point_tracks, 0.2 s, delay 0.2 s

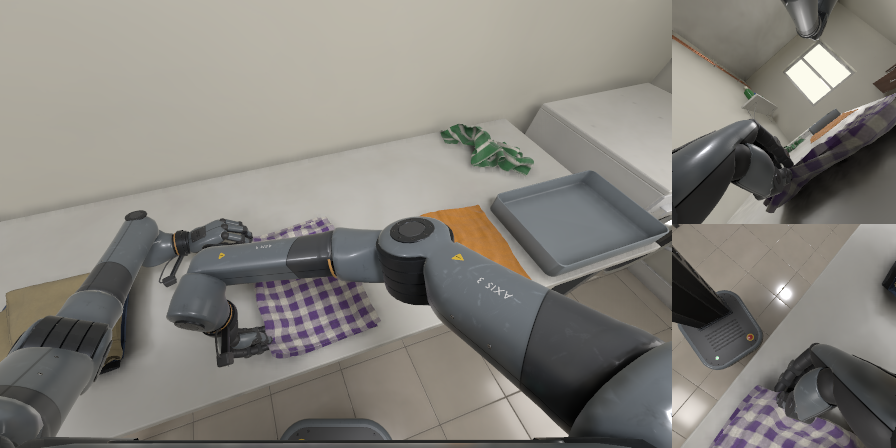R -149 252 627, 69 25 68, -66 62 44, 0, tips 16 46 121, 24 58 124, 6 58 124, -13 54 121. L -241 55 783, 69 24 68, -65 61 45, 0, tips 16 -45 121, 24 -58 125, 6 -57 124, -13 -52 121. Base. Head 0 52. Camera 1504, 0 -62 -78
0: (210.9, 341.3, 0.546)
1: (268.1, 338.1, 0.623)
2: (263.0, 342.2, 0.632)
3: (0.016, 0.046, 0.121)
4: (0.024, 0.058, 0.124)
5: (0.006, 0.058, 0.124)
6: (-0.013, 0.054, 0.121)
10: (199.9, 234.0, 0.701)
11: (243.1, 245.7, 0.788)
12: (246.9, 241.3, 0.779)
13: (0.016, -0.045, 0.121)
14: (0.024, -0.058, 0.125)
15: (0.006, -0.057, 0.124)
16: (-0.013, -0.052, 0.121)
base: (0.000, 0.000, 0.000)
head: (-0.001, 0.902)

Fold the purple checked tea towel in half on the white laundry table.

0: (200.6, 348.3, 0.552)
1: (258.1, 344.4, 0.630)
2: (253.0, 348.3, 0.639)
3: (0.020, 0.065, 0.111)
4: (0.024, 0.044, 0.118)
5: (0.006, 0.050, 0.120)
10: (192.5, 239.4, 0.707)
11: (235.4, 251.2, 0.794)
12: (239.3, 247.0, 0.786)
13: (0.020, -0.065, 0.111)
14: (0.023, -0.041, 0.117)
15: (0.006, -0.050, 0.121)
head: (-0.003, 0.902)
